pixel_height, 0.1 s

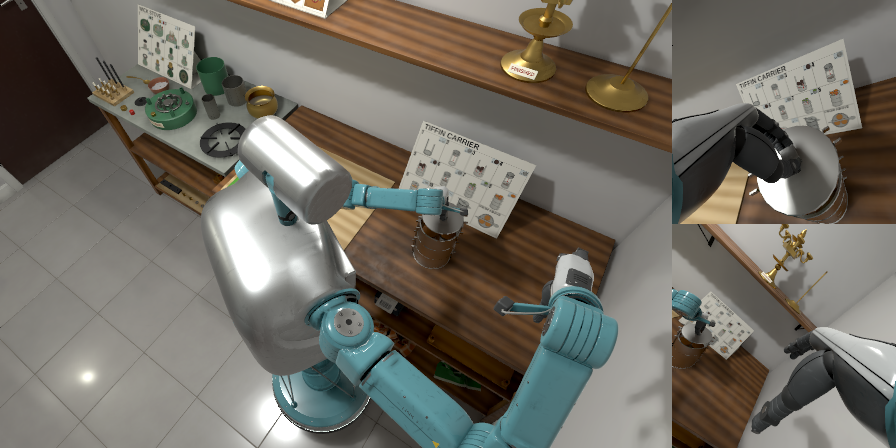R 349 662 300, 15 97 22, 54 -26 80, 96, tips 15 -12 123, 21 106 124, 4 106 125. L 291 1040 734, 26 96 -4, -17 1 -99, 19, tips 15 -28 124, 20 -61 125, 5 -62 125. Base. Camera 1296, -4 83 56, 100 5 0

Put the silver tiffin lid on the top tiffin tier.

R551287634 L442212250500500500486t501480494i500512496m500507497 B500500500
